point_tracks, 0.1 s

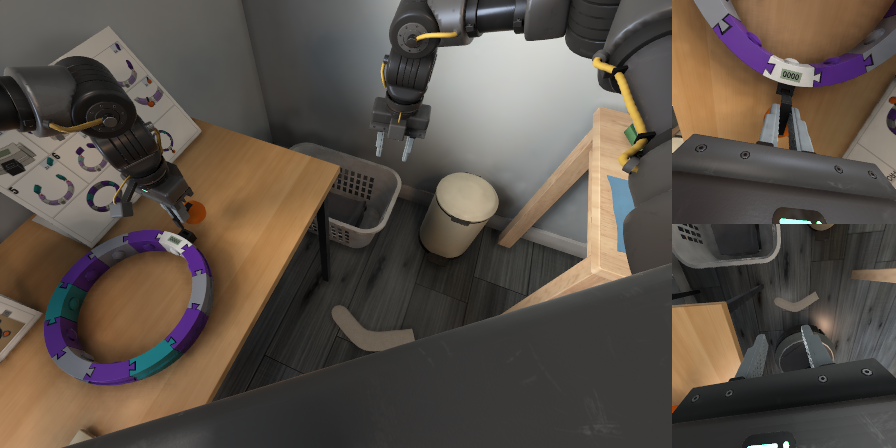R 127 -161 721, 0 53 85, 97 21 -13, 48. L -330 -22 673, -1 53 85, -90 -37 22, 14. Head -16 58. Camera 656, 0 -53 -85
0: (401.1, 106.7, 0.619)
1: (376.8, 148.6, 0.725)
2: (406.6, 154.1, 0.717)
10: (150.2, 175.1, 0.571)
11: (171.4, 209.8, 0.677)
12: (184.1, 215.6, 0.669)
head: (-0.273, 1.013)

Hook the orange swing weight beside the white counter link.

0: (401.8, 106.8, 0.619)
1: (377.3, 148.7, 0.725)
2: (407.1, 154.3, 0.716)
10: (153.1, 180.2, 0.582)
11: (176.0, 214.5, 0.686)
12: (183.5, 218.0, 0.681)
head: (-0.274, 1.012)
